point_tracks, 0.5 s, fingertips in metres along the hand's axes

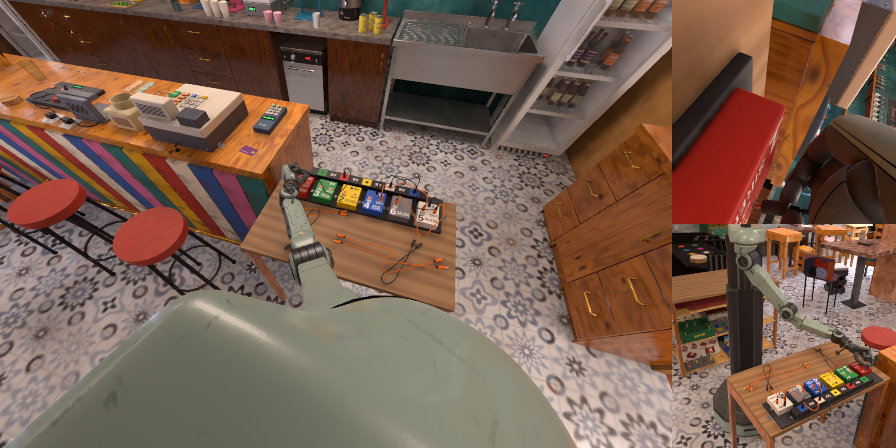R -150 -246 1053, 56 -45 69, -80 -50 32, 0, tips 16 46 127, 24 69 131, 8 54 76, -14 51 67. Base. Head 38 57. Camera 817, 0 -55 -83
0: (284.8, 178.8, 0.970)
1: (304.7, 171.7, 1.049)
2: (301.5, 169.8, 1.056)
3 thumb: (0.016, 0.046, 0.127)
4 index: (0.024, 0.069, 0.131)
5 middle: (0.008, 0.054, 0.076)
6 ring: (-0.014, 0.051, 0.067)
base: (0.000, 0.000, 0.000)
head: (0.655, 0.988)

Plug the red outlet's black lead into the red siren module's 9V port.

0: (286.5, 178.8, 0.970)
1: (306.8, 172.1, 1.049)
2: (303.0, 170.0, 1.057)
3 thumb: (0.021, 0.035, 0.128)
4 index: (0.023, 0.078, 0.130)
5 middle: (0.008, 0.051, 0.087)
6 ring: (-0.014, 0.049, 0.076)
base: (0.000, 0.000, -0.001)
head: (0.653, 0.988)
